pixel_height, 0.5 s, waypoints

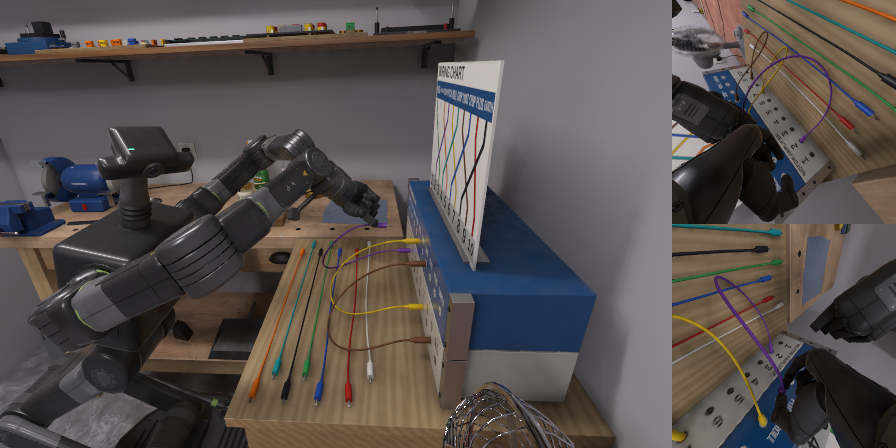R 89 345 755, 78 56 -28, 11 31 94, 1, tips 19 34 107, 20 56 109, 7 45 63, -11 43 55, -22 42 51. L 49 344 918, 75 54 38, -21 -34 92, 12, tips 17 -28 107, 18 -66 108, 7 -43 74, -10 -40 66, -21 -39 60. Base. Camera 513, -2 41 91, 100 4 0

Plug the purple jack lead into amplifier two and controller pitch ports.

R387226157500494500499t501509495i501492495m500500500r500500499l501500500 L343189194496466500501t500500500i500500500m500500500r500500500l501500500 B500500500
